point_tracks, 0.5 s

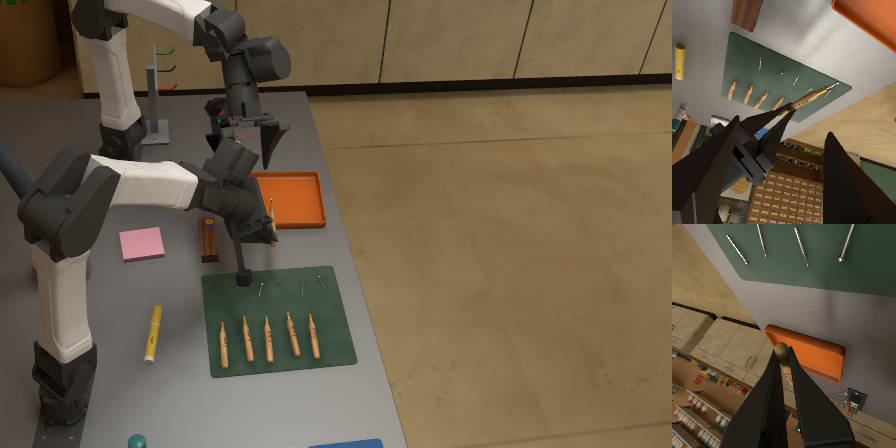R -117 27 1522, 38 19 90, -88 38 29, 10. L -166 -105 1539, 13 98 12, 90 -17 39, 75. Camera 1133, 8 -74 -66
0: (237.5, 225.6, 1.414)
1: (277.1, 235.0, 1.518)
2: (263.0, 241.1, 1.526)
10: (234.2, 99.3, 1.525)
11: (267.9, 161.7, 1.558)
12: (218.8, 169.0, 1.521)

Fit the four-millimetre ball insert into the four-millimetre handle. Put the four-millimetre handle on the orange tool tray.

0: (238.9, 183.9, 1.500)
1: (268.8, 205.9, 1.605)
2: (259.0, 206.5, 1.611)
10: (206.5, 55.6, 1.555)
11: (245.0, 114.9, 1.589)
12: (197.2, 124.9, 1.552)
